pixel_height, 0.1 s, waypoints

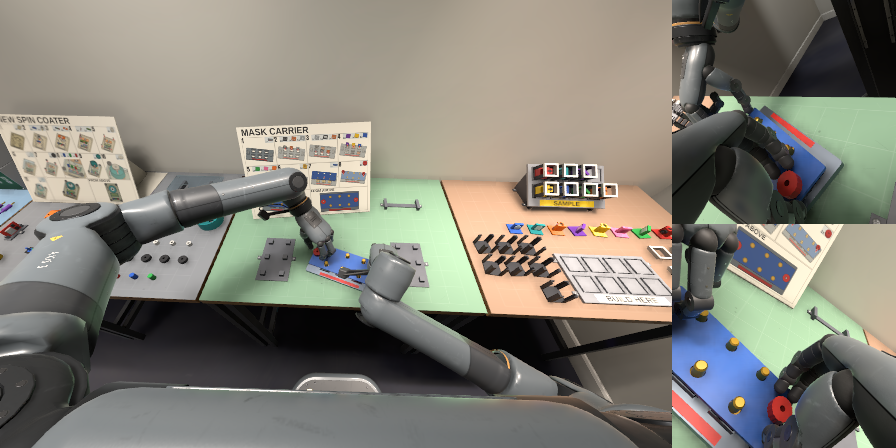R 107 574 289, 0 100 0, 22 0 98, 34, tips 17 22 123, 26 72 125, 6 72 125, -13 40 67. L -57 574 357, 0 100 0, -78 1 62, 33, tips 17 -22 123, 26 -72 125, 6 -72 124, -13 -40 65. Base. Camera 619, 0 78 62, 100 0 0

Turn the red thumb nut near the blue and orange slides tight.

R373270046501458500501t500500500i500500500m500500500r500500499 L316249046500458500501t500500500i500500500r500500501 B500500500
